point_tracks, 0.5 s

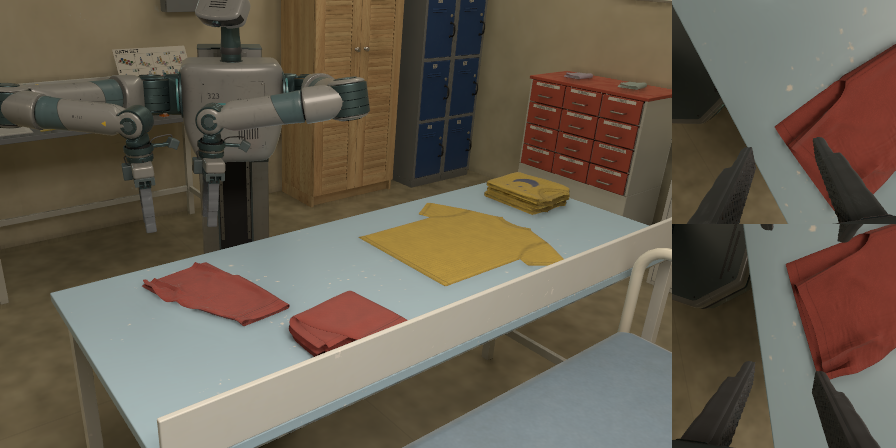R -470 -4 1606, 2 91 40, 35 37 -86, 60. L -329 -19 1658, -9 93 37, 35 37 -86, 60. Base. Camera 779, 3 -92 -39
0: (142.0, 176.5, 1.557)
1: (147.1, 215.7, 1.640)
2: (150.3, 227.4, 1.572)
10: (209.8, 171.8, 1.614)
11: (211.6, 221.5, 1.624)
12: (206.0, 210.3, 1.693)
base: (0.000, 0.000, 0.000)

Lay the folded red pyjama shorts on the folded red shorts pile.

0: (141.1, 177.0, 1.556)
1: (146.3, 216.1, 1.639)
2: (149.5, 227.9, 1.571)
10: (209.0, 172.1, 1.613)
11: (210.8, 221.9, 1.623)
12: (205.3, 210.6, 1.692)
base: (0.068, -0.106, 0.263)
